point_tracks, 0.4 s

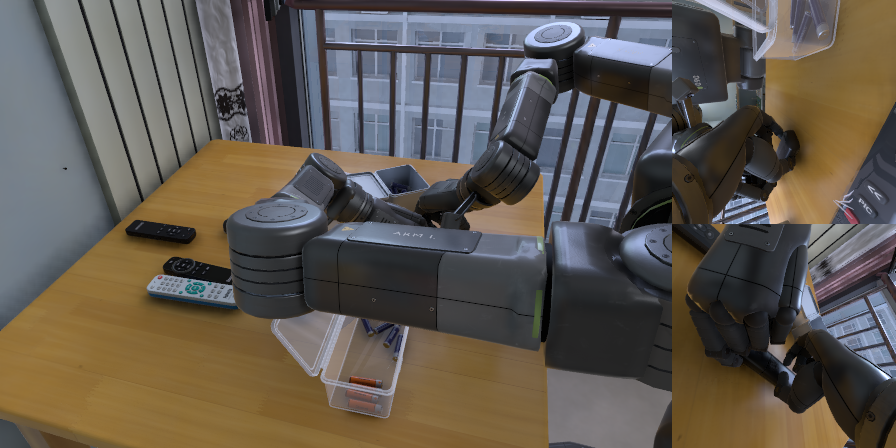R 187 21 920, 17 66 73, -70 -44 56, 2, tips 17 35 105, 18 60 106, 6 43 72, -10 40 64, -21 39 58. L 134 58 879, 51 34 79, -69 -39 61, 17, tips 13 -26 123, 14 -70 125, 7 -45 62, -10 -43 55, -22 -42 51. Base. Camera 573, -5 -82 -58
0: (438.2, 186.7, 0.833)
1: (445.1, 237.8, 0.914)
2: (435.1, 232.3, 0.926)
3: (0.017, 0.035, 0.105)
4: (0.018, 0.060, 0.106)
5: (0.006, 0.043, 0.072)
6: (-0.010, 0.040, 0.064)
7: (-0.021, 0.039, 0.058)
10: (383.5, 234.1, 0.784)
11: (405.6, 252.4, 0.890)
12: (422.6, 261.7, 0.868)
13: (0.013, -0.026, 0.123)
14: (0.014, -0.070, 0.125)
15: (0.007, -0.045, 0.062)
16: (-0.010, -0.043, 0.055)
17: (-0.022, -0.042, 0.051)
base: (0.000, 0.000, 0.000)

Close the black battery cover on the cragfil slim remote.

0: (439.1, 174.8, 0.819)
1: (450.1, 229.6, 0.896)
2: (432.3, 220.0, 0.917)
3: (0.017, 0.024, 0.106)
4: (0.017, 0.070, 0.108)
5: (0.006, 0.043, 0.074)
6: (-0.010, 0.040, 0.066)
7: (-0.021, 0.039, 0.059)
10: (384.8, 236.7, 0.788)
11: (409.8, 256.7, 0.889)
12: (419.9, 262.3, 0.876)
13: (0.021, -0.064, 0.106)
14: (0.022, -0.029, 0.106)
15: (0.007, -0.044, 0.063)
